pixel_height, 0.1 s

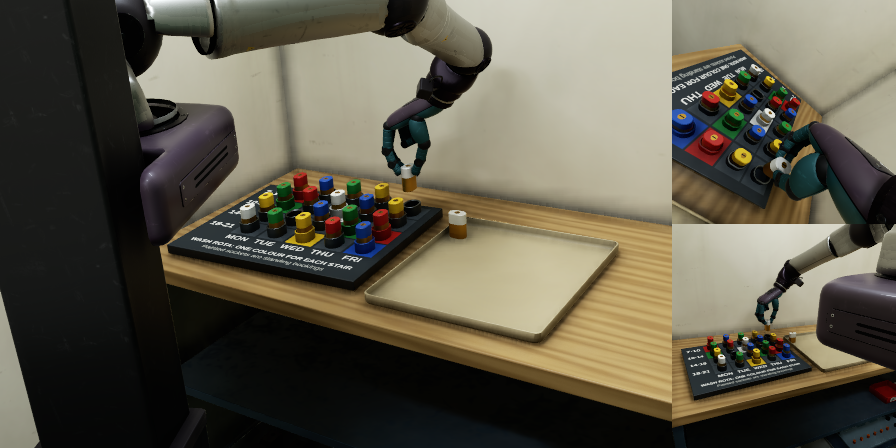R 79 524 1476, 0 100 0, -84 0 53, 14, tips 15 33 124, 23 62 125, 6 62 125, -10 43 56, -22 42 51. Camera 629, -3 39 92, 100 9 0

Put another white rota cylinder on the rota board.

R408172096500500500486t501518494i499491497m500492496r500500500l500500500
